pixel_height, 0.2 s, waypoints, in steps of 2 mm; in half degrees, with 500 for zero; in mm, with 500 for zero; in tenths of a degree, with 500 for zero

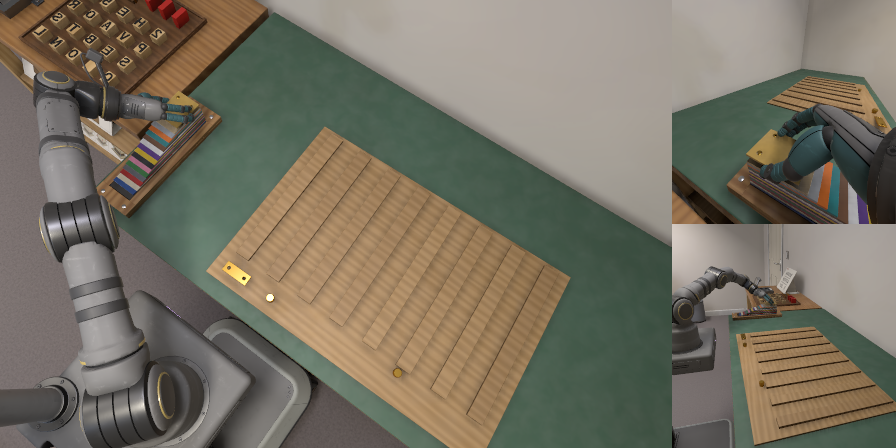R -307 766 541, 40 73 56, 87 -11 -48, 49, tips 12 7 104, 18 65 106, 3 73 106. Base. Camera 1702, 4 94 34, 100 -4 0

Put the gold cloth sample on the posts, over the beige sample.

R176106467500500500485t499507500i500500500m500493499 B500500500
